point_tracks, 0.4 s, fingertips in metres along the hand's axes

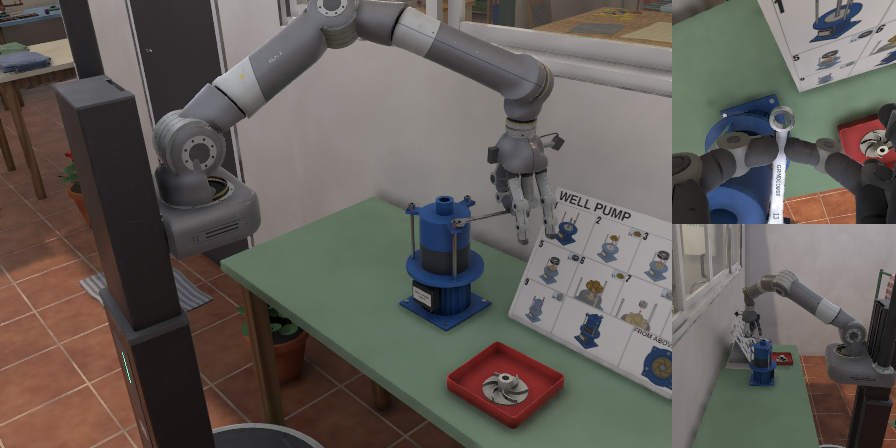R 368 -26 1415, 4 87 48, 29 45 -84, 4, tips 0 -17 158, 30 95 176, 0 10 160, -30 95 176. Camera 891, -8 -89 -45
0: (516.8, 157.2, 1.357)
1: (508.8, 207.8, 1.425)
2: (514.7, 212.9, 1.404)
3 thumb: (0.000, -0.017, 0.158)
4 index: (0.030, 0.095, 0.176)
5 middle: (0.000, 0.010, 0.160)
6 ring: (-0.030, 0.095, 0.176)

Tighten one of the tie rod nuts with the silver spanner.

0: (516.4, 158.7, 1.348)
1: (508.6, 209.9, 1.415)
2: (513.1, 214.2, 1.398)
3 thumb: (0.000, -0.012, 0.155)
5 middle: (0.000, 0.003, 0.156)
